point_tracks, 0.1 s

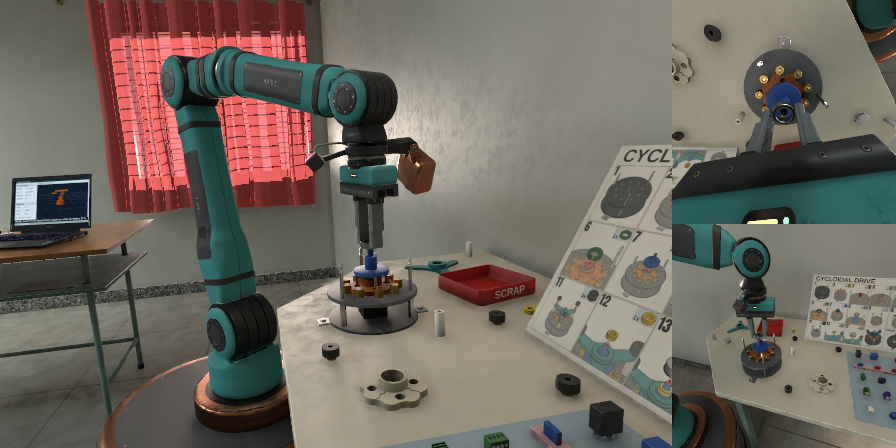R 56 24 710, 6 98 19, -43 -14 89, 30. Camera 282, -6 -98 -17
0: (365.5, 164.9, 0.687)
1: (376.6, 240.4, 0.687)
2: (361.3, 235.1, 0.732)

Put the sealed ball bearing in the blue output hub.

0: (366.3, 169.4, 0.686)
1: (372.5, 243.3, 0.700)
2: (366.0, 240.8, 0.719)
